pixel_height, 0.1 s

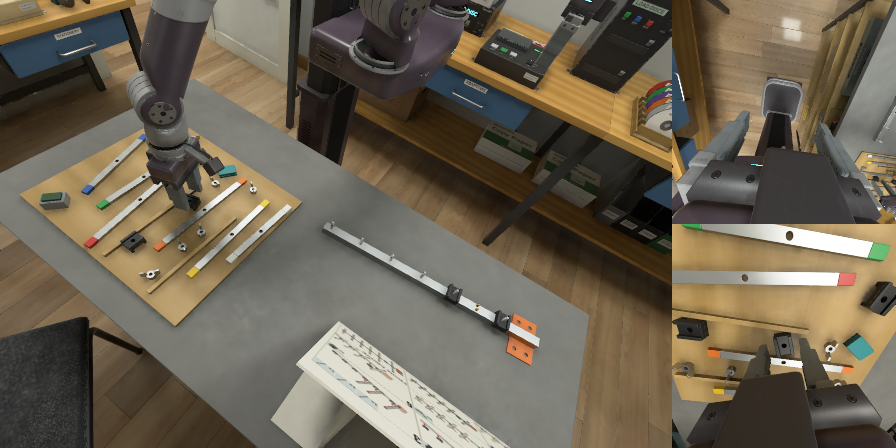R -223 550 423, 0 100 -1, 25 1 97, 43. L 505 271 684, 0 100 0, -57 0 -82, 94. Base. Camera 593, 13 81 57, 99 -16 0

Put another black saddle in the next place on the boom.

R188197033500500500500 L549051322 B500500500
